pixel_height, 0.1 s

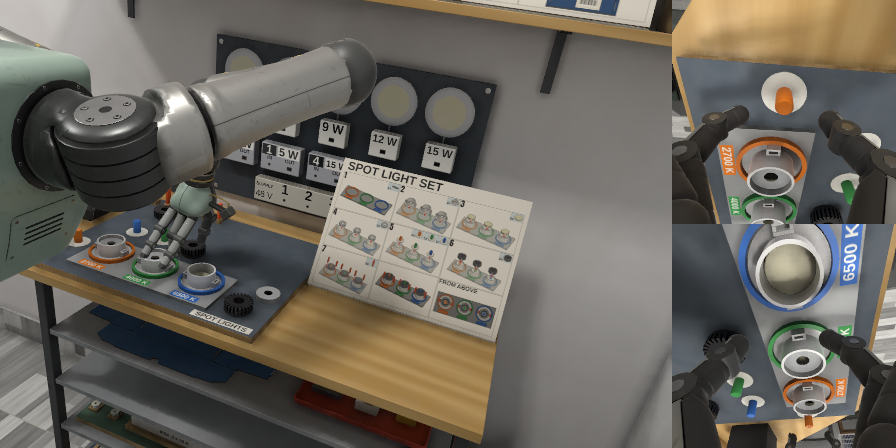R -237 526 970, -12 99 8, -45 2 -89, 58, tips 0 -38 145, 23 101 130, 0 37 147, -23 101 130. L -516 552 1073, 0 100 0, 35 -1 94, 57, tips 0 38 145, 23 -102 129, 0 -37 147, -23 -101 131. Base. Camera 626, 5 41 91, 99 -13 0

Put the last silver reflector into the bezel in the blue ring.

R211248100498483495501t500499500i500501499m500501500r500501499 L075218074500500500501t500500500i500500500m500499500r500498498 B500500500
